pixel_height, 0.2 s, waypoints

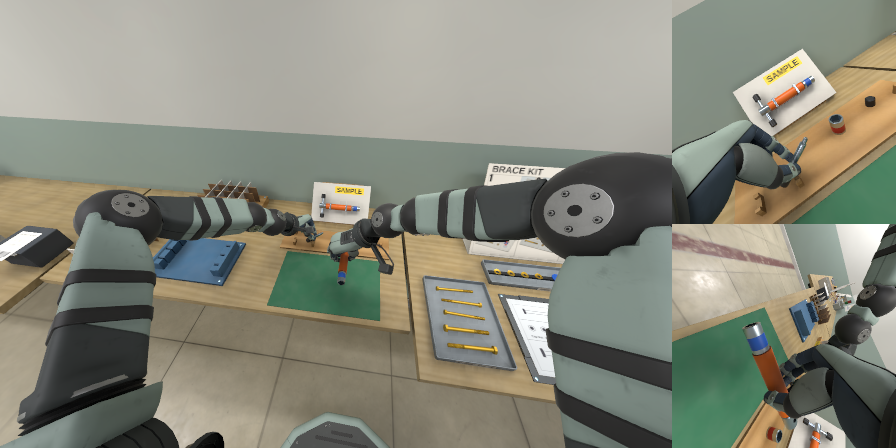R 22 484 371, 7 96 27, -99 5 9, 16, tips 13 25 104, 19 52 105, 3 53 105, -11 50 102. L -74 551 515, 37 93 1, -14 6 -99, 0, tips 12 -31 104, 14 -46 106, 5 -38 52, -8 -36 47. Base. Camera 611, 0 69 72, 100 0 0

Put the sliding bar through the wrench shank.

R343257128500500500485t501521492i499488496m500494498r500498499 L317238059495502482501t501490497i501511496m500500500r500500500 B500500500
